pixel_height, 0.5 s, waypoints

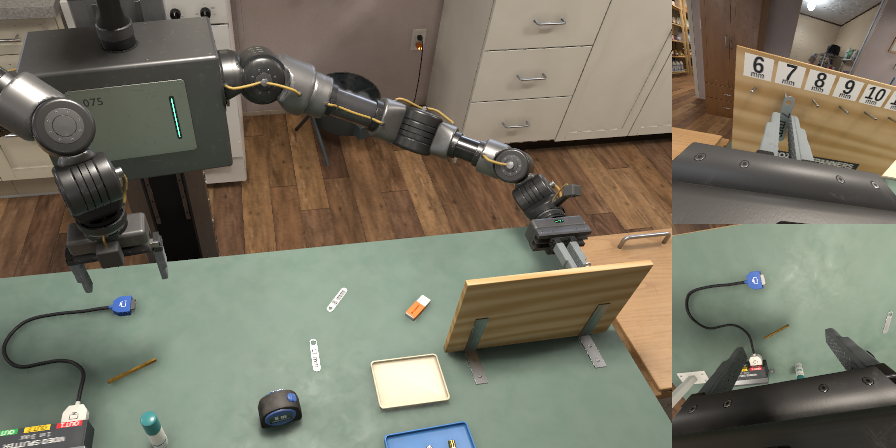R -327 712 554, 0 100 0, 97 0 26, 110. L 486 777 643, 15 0 -99, -99 0 -15, 13. Base. Camera 917, 2 72 69, 100 -3 0

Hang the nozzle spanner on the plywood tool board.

R125276205 L580270140500500500487 B500500500
